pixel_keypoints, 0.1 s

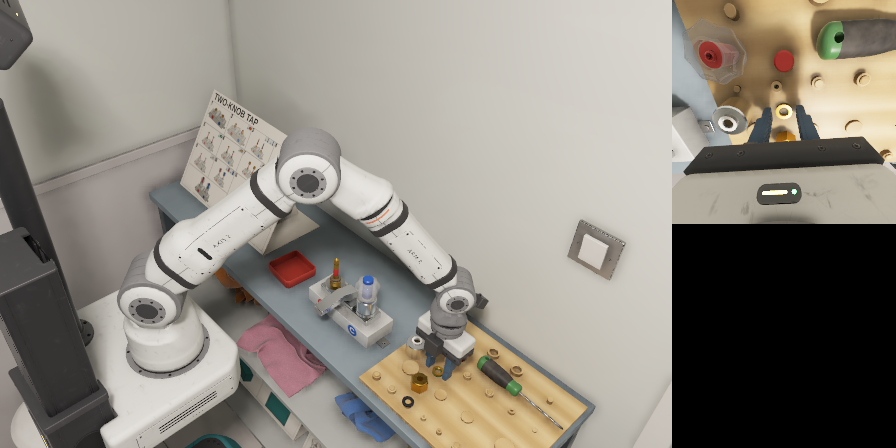R 213 296 1241, -2 78 62, 66 48 -58, 34. Base. Camera 1873, 2 -79 -62

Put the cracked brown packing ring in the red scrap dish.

R607635490 B500500500
